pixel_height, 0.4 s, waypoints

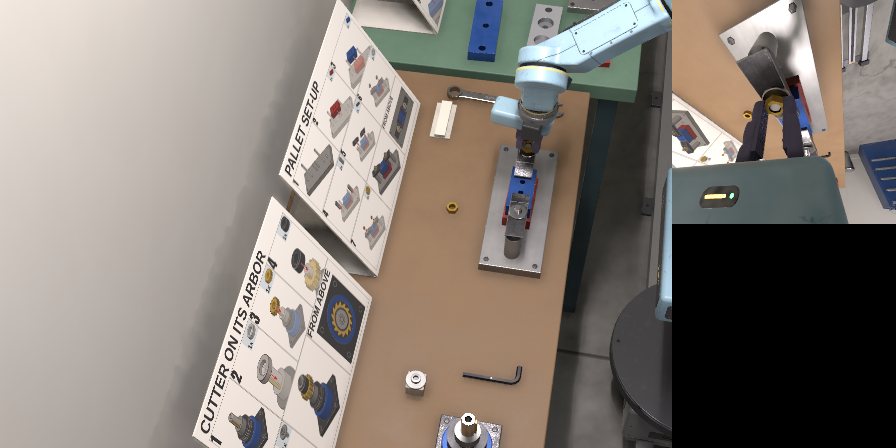R 248 1503 1248, 0 100 1, 92 0 -38, 18. Base. Camera 1617, -6 81 59, 100 7 0

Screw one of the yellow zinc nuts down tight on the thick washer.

R530146114500593500482 B500500500
